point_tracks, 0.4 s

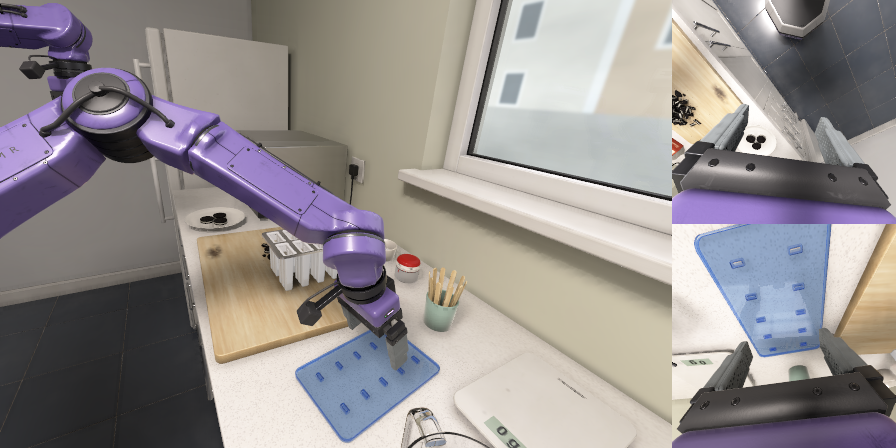R 66 190 510, 21 80 56, -60 -35 72, 94. L -569 -201 702, -6 92 39, -96 -16 23, 94. Camera 442, 6 -92 -39
0: (363.3, 287.9, 0.443)
1: (400.1, 360.0, 0.469)
2: (352.5, 317.5, 0.551)
10: (73.5, 78.1, 0.656)
11: (68.8, 133.3, 0.715)
12: (107.1, 138.1, 0.689)

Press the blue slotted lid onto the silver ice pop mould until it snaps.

0: (364.7, 291.9, 0.445)
1: (401.7, 363.2, 0.471)
2: (354.1, 320.5, 0.553)
10: (73.1, 78.0, 0.656)
11: (68.4, 133.3, 0.715)
12: (106.7, 138.1, 0.689)
